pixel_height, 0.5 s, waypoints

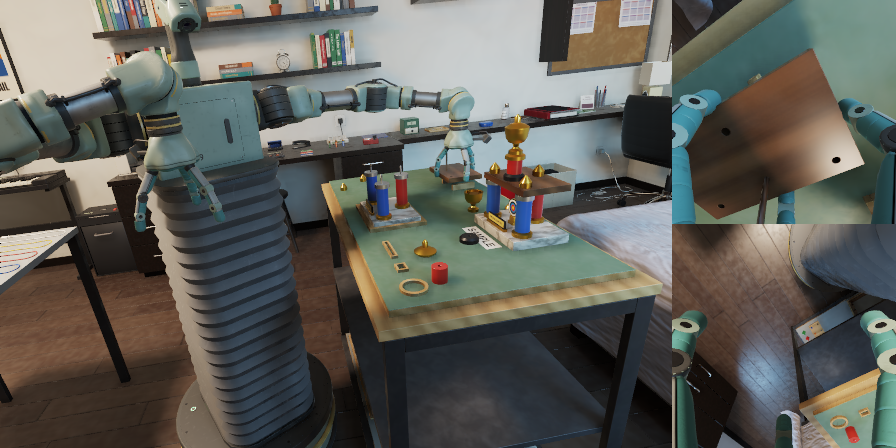R -311 230 713, 0 100 0, 82 0 57, 142, tips 0 -82 147, 71 41 147, -71 41 147. L 387 384 1339, 0 100 0, 13 0 -99, 119, tips 0 61 148, 63 -33 147, -63 -33 148. Base. Camera 463, -4 37 93, 99 10 0

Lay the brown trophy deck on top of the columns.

R185211233500500500500 L451165136500500500485t500483499i464513501m535511501 B500500500
